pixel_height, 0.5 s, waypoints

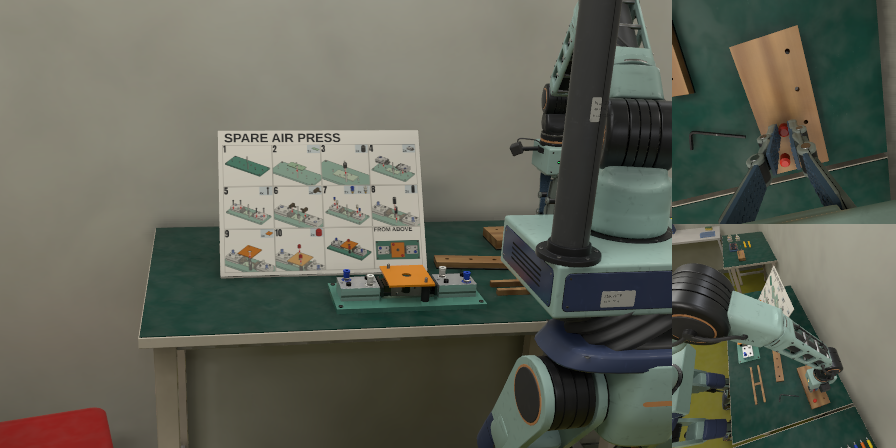R 491 597 1784, 0 100 1, -15 -1 99, 14. Base. Camera 649, 1 33 95, 100 -3 0

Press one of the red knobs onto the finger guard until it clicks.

R536203105500500500486 B500500500
